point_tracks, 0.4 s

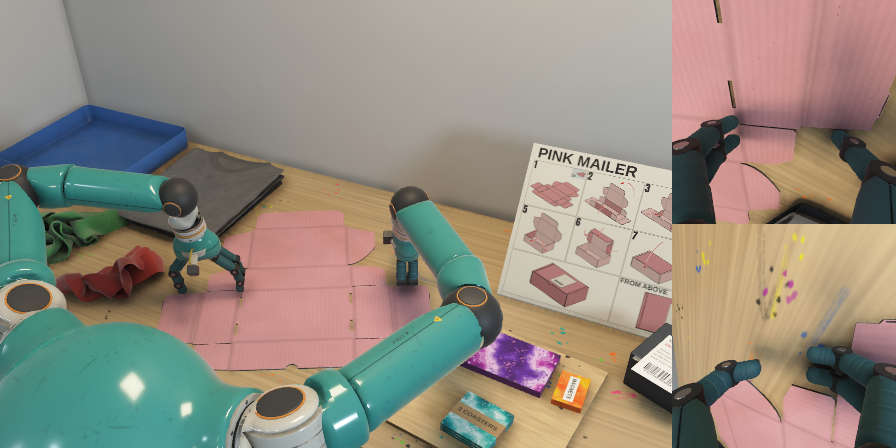R 141 81 1518, 3 48 87, 2 87 -48, 43, tips 0 -31 129, 12 30 131, -12 29 131. L -251 121 1478, 14 72 68, -99 11 8, 101, tips 0 61 145, 12 -57 147, -12 -57 147. Base. Camera 954, -4 -82 -57
0: (406.1, 235.1, 1.413)
1: (402.2, 248.7, 1.533)
2: (404.1, 276.3, 1.503)
3: (0.000, -0.031, 0.129)
4: (0.012, 0.030, 0.131)
5: (-0.012, 0.029, 0.131)
10: (194.3, 241.2, 1.397)
11: (181.0, 286.6, 1.483)
12: (239.9, 280.2, 1.473)
13: (0.000, 0.061, 0.145)
14: (0.012, -0.057, 0.147)
15: (-0.012, -0.057, 0.147)
base: (0.000, 0.000, 0.000)

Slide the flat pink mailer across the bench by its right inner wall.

0: (407.0, 247.4, 1.380)
1: (406.8, 260.0, 1.500)
2: (406.3, 288.9, 1.470)
3: (0.000, -0.031, 0.130)
5: (-0.012, 0.030, 0.131)
10: (192.5, 242.8, 1.397)
11: (181.6, 286.8, 1.487)
12: (238.7, 283.5, 1.467)
13: (0.000, 0.060, 0.145)
14: (0.012, -0.058, 0.147)
15: (-0.012, -0.058, 0.147)
